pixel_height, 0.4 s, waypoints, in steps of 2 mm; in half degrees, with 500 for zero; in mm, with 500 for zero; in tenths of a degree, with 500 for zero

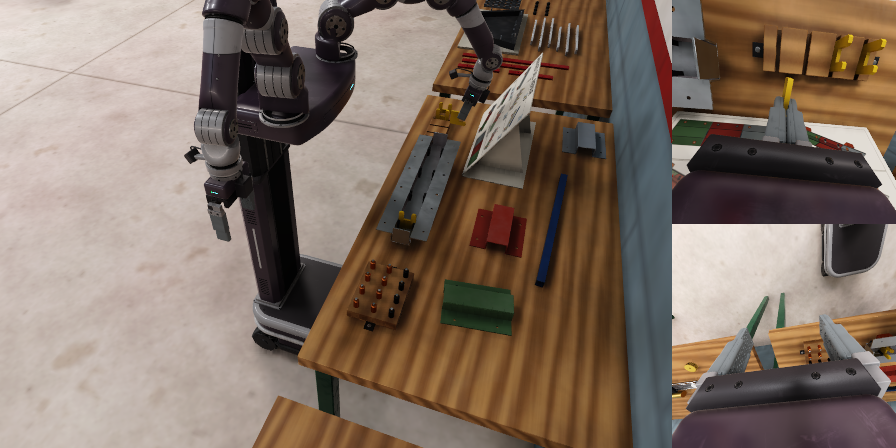R -228 687 761, 0 100 -1, 36 1 93, 94. L 418 876 1484, -22 97 11, 44 0 90, 5. Base. Camera 1855, -2 68 73, 100 2 0

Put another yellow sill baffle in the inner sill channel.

R235218584 L461114490500500498495 B500500500
